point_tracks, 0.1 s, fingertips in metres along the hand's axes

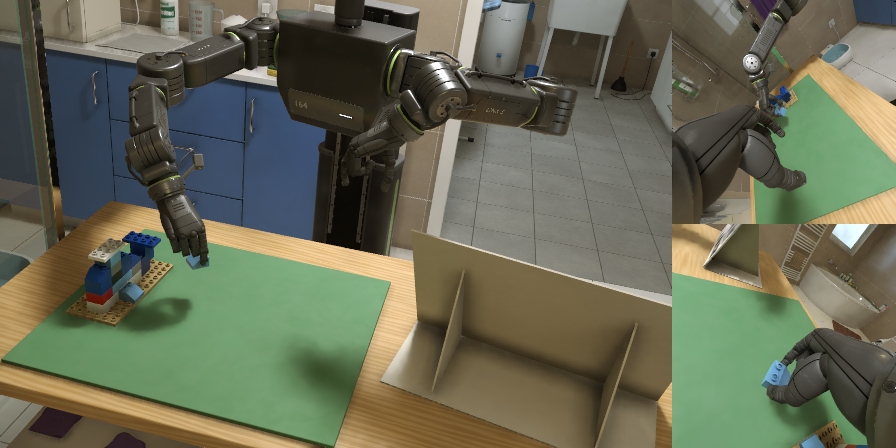R -245 56 1218, 8 82 56, 53 44 -72, 16, tips 13 19 104, 13 58 105, 5 37 56, -8 34 51, -17 33 46. L 49 -70 1154, -9 87 48, 99 15 -8, 36, tips 12 -6 104, 12 -72 105, 6 -37 62, -8 -33 55, -18 -33 50. Base. Camera 742, 9 -88 -47
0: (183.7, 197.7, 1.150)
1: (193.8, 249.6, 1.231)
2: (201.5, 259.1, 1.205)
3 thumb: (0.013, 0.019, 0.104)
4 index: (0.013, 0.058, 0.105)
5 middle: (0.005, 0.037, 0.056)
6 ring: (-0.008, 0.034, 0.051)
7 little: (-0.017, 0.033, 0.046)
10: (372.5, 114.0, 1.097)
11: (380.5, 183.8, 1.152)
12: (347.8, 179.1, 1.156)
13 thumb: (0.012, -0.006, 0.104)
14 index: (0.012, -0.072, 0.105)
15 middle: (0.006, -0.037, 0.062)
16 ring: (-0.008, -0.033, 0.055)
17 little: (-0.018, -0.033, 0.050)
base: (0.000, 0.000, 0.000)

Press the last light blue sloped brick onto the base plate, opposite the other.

0: (147.8, 170.3, 1.128)
1: (164.1, 227.8, 1.201)
2: (165.8, 233.7, 1.184)
3 thumb: (0.014, 0.035, 0.101)
4 index: (0.015, 0.042, 0.101)
5 middle: (0.005, 0.037, 0.054)
6 ring: (-0.008, 0.034, 0.049)
7 little: (-0.018, 0.034, 0.044)
10: (372.7, 114.0, 1.096)
11: (380.7, 183.8, 1.151)
12: (347.8, 179.0, 1.156)
13 thumb: (0.013, -0.006, 0.104)
17 little: (-0.018, -0.033, 0.049)
